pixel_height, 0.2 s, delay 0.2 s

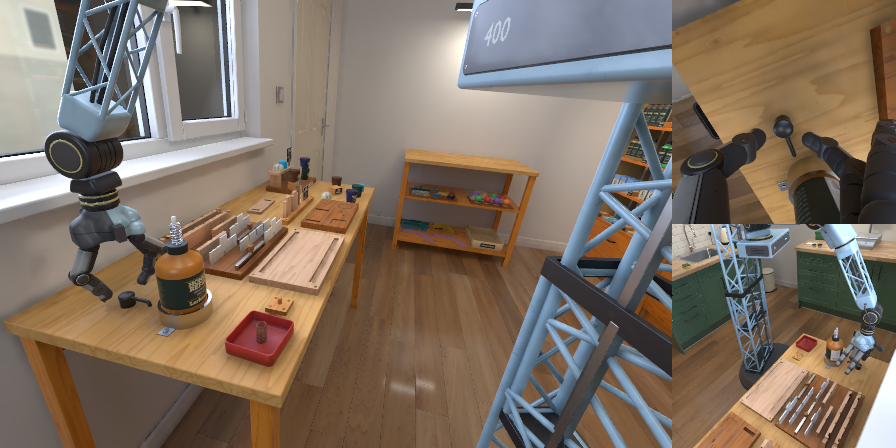R -424 397 561, 3 100 3, 59 -4 80, 48, tips 0 -36 176, 30 120 161, 0 35 178, -30 125 157. Camera 454, 3 38 93, 100 -7 0

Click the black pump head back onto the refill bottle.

R125289039500500500489t500507500i500505496m500494500r500500500
